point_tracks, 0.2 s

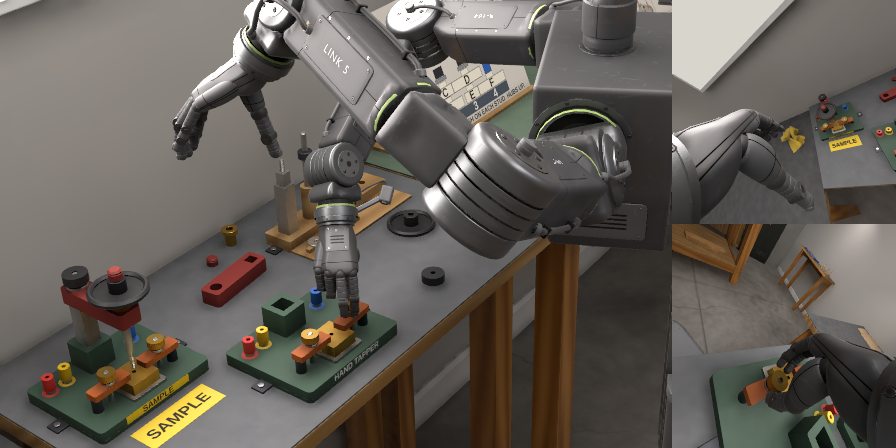R 20 116 1670, 7 87 48, -2 48 -88, 34, tips 13 16 104, 20 63 106, 6 62 105, -9 34 54, -18 33 49. L -115 -86 1241, 7 86 50, 96 7 -26, 81, tips 13 10 103, 18 -89 104, 3 -90 105, -11 -90 102, -24 -88 86. Base. Camera 1010, -7 -86 -50
0: (342.9, 230.8, 1.613)
1: (348.7, 291.2, 1.694)
2: (348.3, 310.9, 1.646)
3: (0.013, 0.016, 0.104)
4: (0.020, 0.063, 0.106)
5: (0.006, 0.062, 0.105)
6: (-0.009, 0.034, 0.054)
7: (-0.018, 0.033, 0.049)
10: (218.0, 43.7, 1.181)
11: (274.1, 148.4, 1.229)
12: (188.8, 143.3, 1.254)
13: (0.013, 0.010, 0.103)
14: (0.018, -0.089, 0.104)
15: (0.003, -0.090, 0.105)
16: (-0.011, -0.090, 0.102)
17: (-0.024, -0.088, 0.086)
base: (0.000, 0.000, 0.000)

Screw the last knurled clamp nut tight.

0: (349.4, 236.0, 1.598)
1: (354.4, 295.3, 1.681)
2: (354.2, 316.1, 1.634)
5: (0.005, 0.062, 0.105)
6: (-0.009, 0.034, 0.055)
10: (217.7, 44.0, 1.181)
11: (273.8, 148.6, 1.229)
12: (188.5, 143.5, 1.254)
